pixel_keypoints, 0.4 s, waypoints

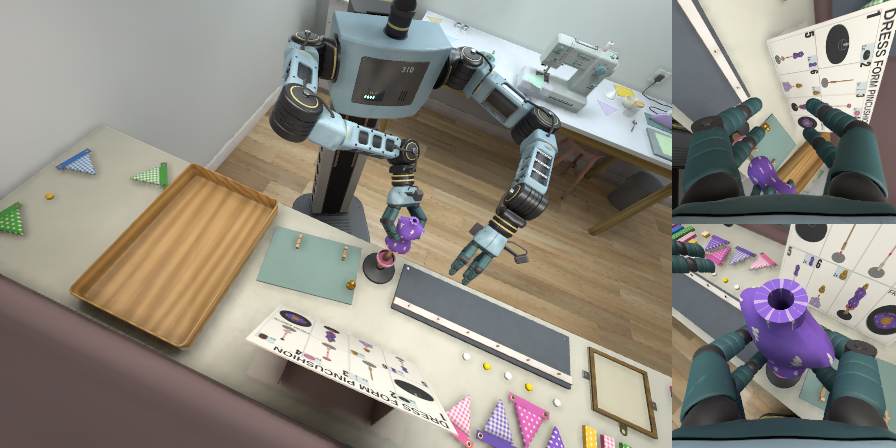R 187 28 832, 6 98 18, -96 10 -25, 43, tips 19 -30 131, 19 29 131, -19 29 131, -19 -27 130. L 316 121 762, -52 78 34, -42 11 -90, 44, tips 18 30 131, 19 -31 131, -19 -30 131, -19 30 131. Base. Camera 937, 16 -51 -85

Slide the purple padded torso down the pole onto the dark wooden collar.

R551471558564525564551533564t500512497i500487497m500485497r500511497 L656516500622576495624565504i500500500m500500500r500500500 B500501500
